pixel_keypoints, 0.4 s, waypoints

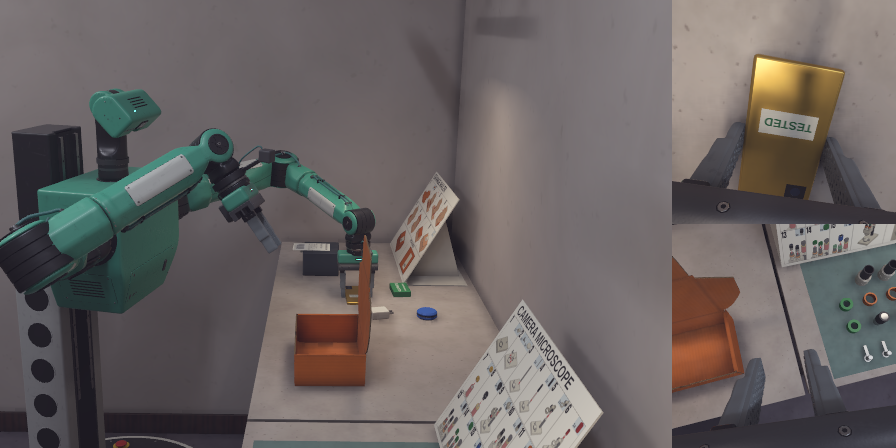R -121 37 1453, 55 83 9, -7 15 -99, 34. L 59 195 2169, -2 97 25, -100 0 -7, 66. Base. Camera 757, 2 -97 -26

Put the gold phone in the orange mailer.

R400449500 L519524492504586492530586492 B500500500
